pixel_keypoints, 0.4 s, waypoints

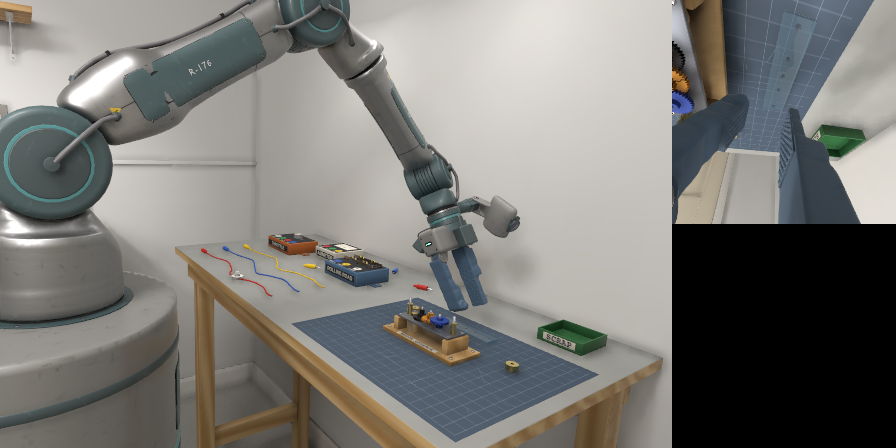R 260 140 857, 33 93 -14, 83 -21 51, 36. Base. Camera 344, 4 -98 -17

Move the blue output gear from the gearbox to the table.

R595500429607604426630590429 B500499500
